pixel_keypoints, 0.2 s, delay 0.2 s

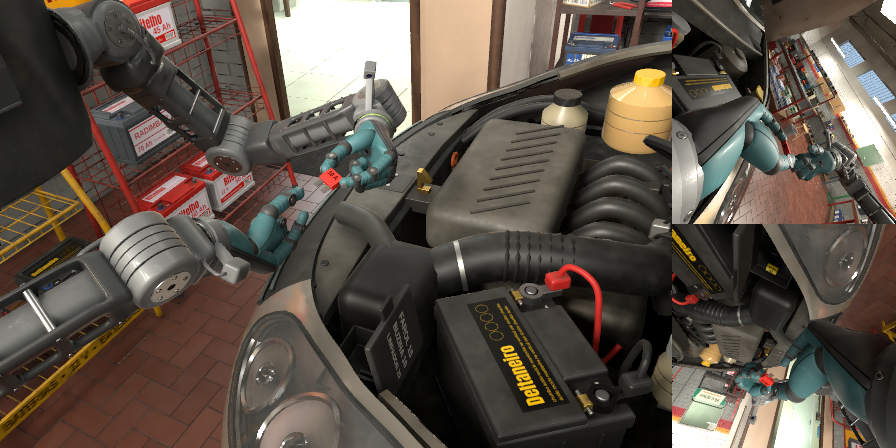R -49 -21 697, 58 -66 48, 9 64 76, 17, tips 15 25 124, 16 69 125, 7 43 74, -10 40 66. L 1 -71 751, -74 43 -52, -67 -53 52, 11, tips 15 -32 124, 16 -70 125, 6 -45 63, -10 -42 56. Camera 1367, -10 -81 -58

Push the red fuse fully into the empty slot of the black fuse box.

R331614351416505376420543380t500500500i500501500m500500499r500500500 L556375480500453500511462509t502482494i502517496m500500500r500500500
